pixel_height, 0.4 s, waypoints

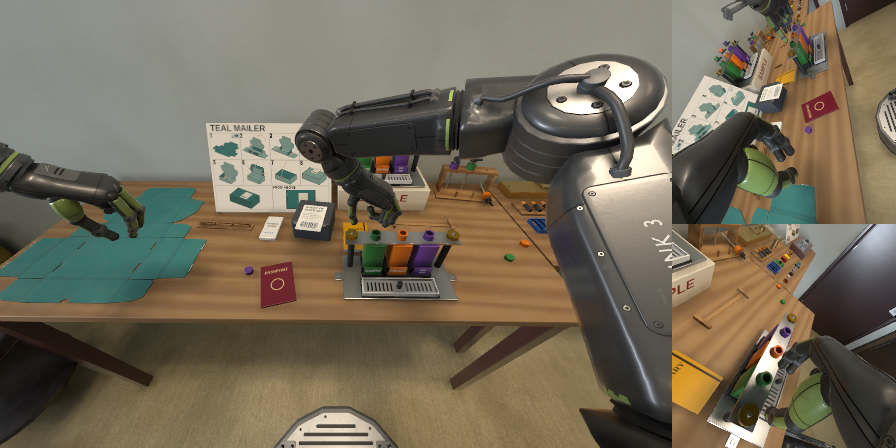R 78 341 380, 0 100 1, 100 0 -1, 53, tips 14 13 124, 24 80 125, 6 81 125, -10 41 66, -21 39 59. L -396 294 293, 1 100 0, -88 1 -47, 14, tips 15 -32 124, 23 -61 126, 7 -61 125, -10 -40 66, -21 -39 59. Base. Head 0 43. Camera 531, 0 68 73, 100 0 0

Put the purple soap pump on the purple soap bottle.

R394221197499452500501t500500500i500500500m500500500r500500500l500500500 L120231238t500500500i500499500m500499499r500500500l500500500 B500500500 E500500
